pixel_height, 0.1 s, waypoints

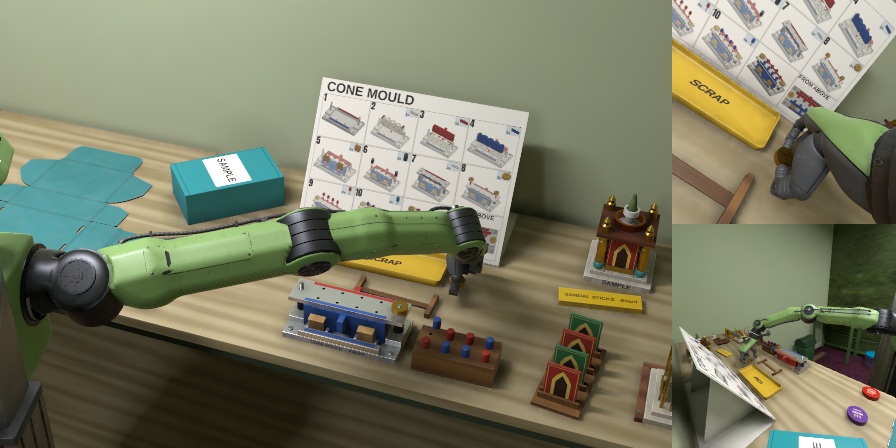R 237 1164 1466, 0 100 0, 33 0 94, 13, tips 17 25 107, 19 62 110, 6 44 63, -10 42 56. Base. Camera 1180, 0 57 82, 100 -1 0

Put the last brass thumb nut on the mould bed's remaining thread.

R459266056500500500488t500504497i501486493m500501499r500500500 B500500500
